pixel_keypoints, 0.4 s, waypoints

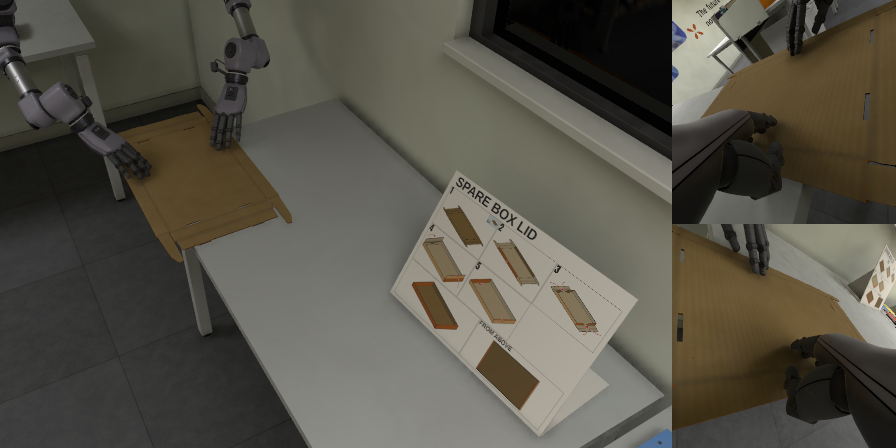R -582 -150 1744, -2 76 65, 97 18 -18, 45, tips 24 76 100, 29 133 108, 5 139 114, -19 134 108, -43 116 93. L -306 -266 1879, 2 75 66, 27 -64 72, 46, tips 24 -76 100, 29 -133 108, 5 -141 114, -19 -133 108, -43 -115 93. Camera 1786, 0 -75 -66

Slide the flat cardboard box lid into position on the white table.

R261341504266397505285400502t500500500i500500500m500497502r500500500l499502498 L389289506396341501388354503t500501500i500500500m500505503r500500500l500499499
